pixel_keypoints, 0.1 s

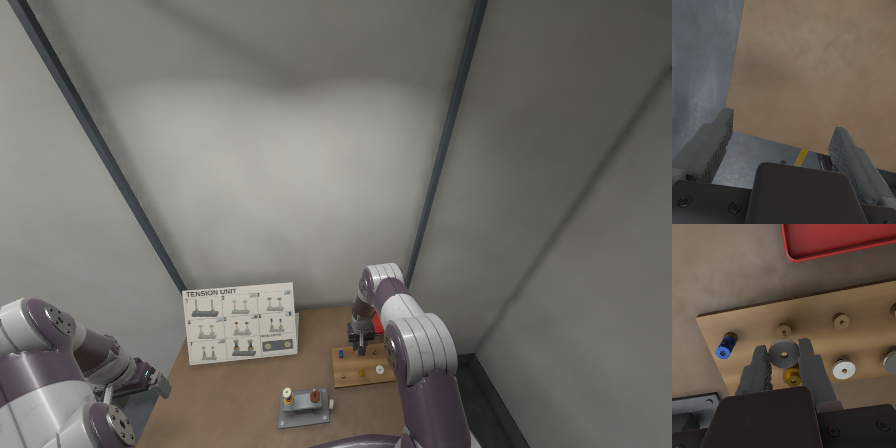R 90 471 870, 0 83 56, 99 -6 9, 29. L -516 466 604, 0 83 56, 97 -13 19, 94. Base. Camera 962, 0 -83 -56

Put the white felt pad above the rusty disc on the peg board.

R524656508517682508526681507 L286725500 B500500500
